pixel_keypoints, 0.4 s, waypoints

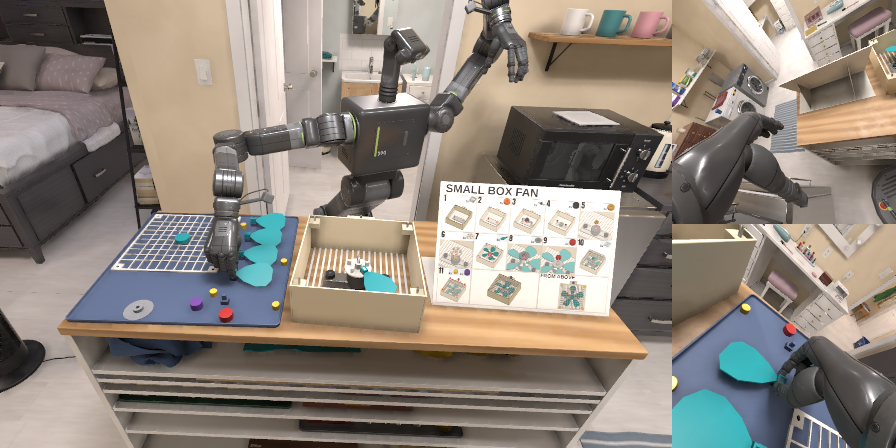R -262 120 915, -3 84 55, -1 55 -84, 0, tips 15 35 124, 16 57 126, 7 44 67, -10 40 59, -21 40 54. L 494 -455 1087, -3 84 55, -39 -51 76, 96, tips 15 12 123, 21 -106 124, 4 -106 125, -13 -107 122, -28 -104 102. Base. Camera 640, 3 -84 -55

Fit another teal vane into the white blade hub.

R390498484397554482396559489t502515495i503482493m500500496r500500498l500501497 L672209500 B500500500
